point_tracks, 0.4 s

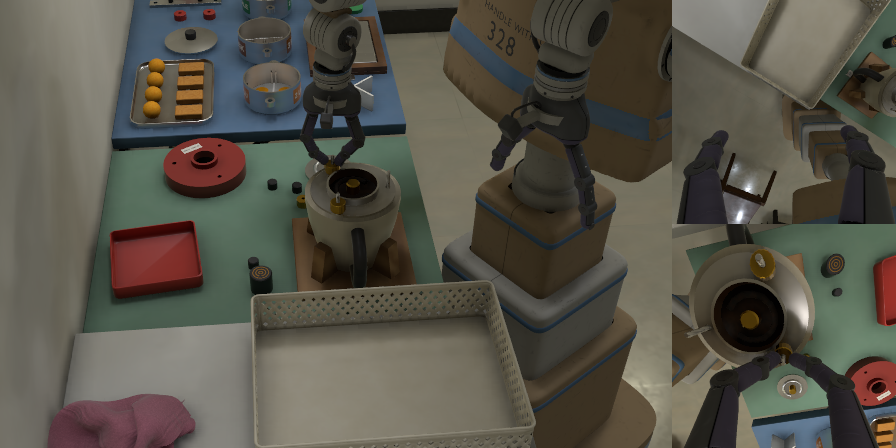R -7 -110 1544, 0 76 65, -99 -10 11, 9, tips 0 -12 145, 0 13 145. L 257 -44 1162, 0 76 65, -63 -51 59, 126, tips 0 75 146, 0 -74 147. Base. Camera 1103, 0 -76 -65
0: (331.1, 95.3, 1.466)
1: (339.5, 157.5, 1.542)
2: (322.4, 155.9, 1.545)
3: (0.000, -0.012, 0.145)
4: (0.000, 0.013, 0.145)
10: (554.8, 106.9, 1.084)
11: (497.8, 160.4, 1.205)
12: (586.4, 216.9, 1.119)
13: (0.000, 0.075, 0.146)
14: (0.000, -0.074, 0.147)
base: (0.000, 0.000, 0.000)

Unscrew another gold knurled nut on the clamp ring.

0: (331.1, 94.0, 1.464)
1: (336.9, 153.9, 1.545)
2: (326.1, 157.1, 1.538)
3: (0.000, -0.002, 0.141)
4: (0.000, -0.004, 0.138)
10: (554.7, 107.2, 1.084)
11: (497.7, 160.7, 1.205)
12: (586.2, 217.2, 1.118)
